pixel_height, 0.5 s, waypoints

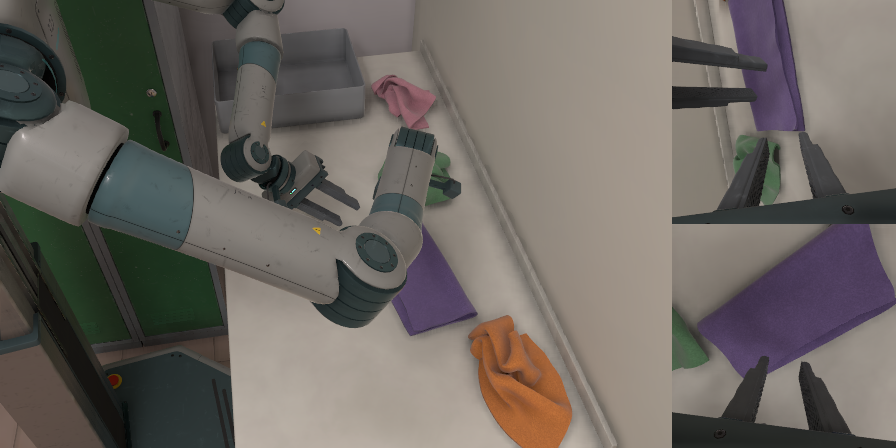R 87 950 839, -11 99 12, -38 7 -92, 41. L 4 938 908, 67 72 19, -69 70 -20, 40. Base. Camera 1029, -1 73 68, 100 1 0

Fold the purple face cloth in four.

R405236079496443497500 L343210091500500498500 B500500500
